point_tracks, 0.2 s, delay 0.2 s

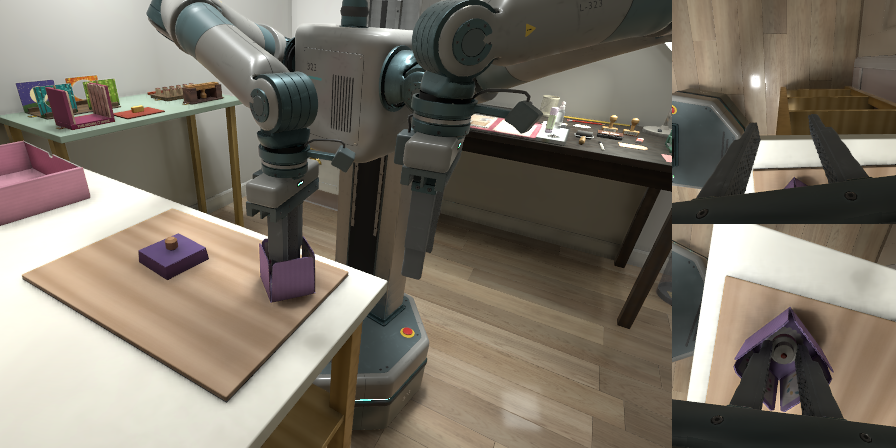R -79 71 631, -5 88 47, -39 42 -82, 29. L 109 40 525, -4 88 47, -39 41 -82, 60. Camera 404, 4 -88 -47
0: (284.4, 199.1, 0.575)
1: (292.9, 260.0, 0.651)
2: (277.7, 275.7, 0.612)
10: (432.1, 167.5, 0.469)
11: (410.6, 268.9, 0.492)
12: (424.0, 240.0, 0.558)

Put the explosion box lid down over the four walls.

0: (283.0, 166.7, 0.551)
1: (291.9, 233.8, 0.628)
2: (276.2, 248.3, 0.588)
